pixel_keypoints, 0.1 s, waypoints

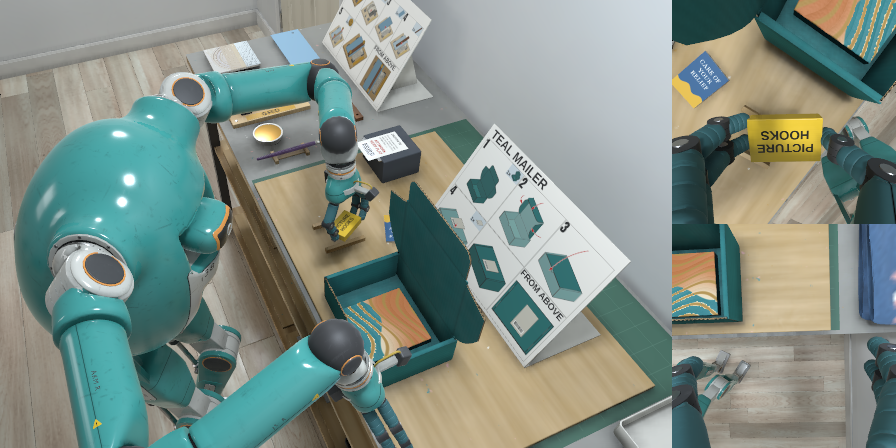R 63 285 951, 27 55 79, 41 68 -61, 126, tips 0 -86 139, 12 84 141, -12 85 140. L 23 -1 1302, 8 71 70, -61 59 -53, 64, tips 0 42 145, 12 -40 146, -12 -38 146. Base. Camera 1091, 0 -68 -74

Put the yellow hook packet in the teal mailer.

R521729499519710499561828500t500499499i500500500m500500500 L512462473505539478528513469t500478497i500519497m500518497 B500500500
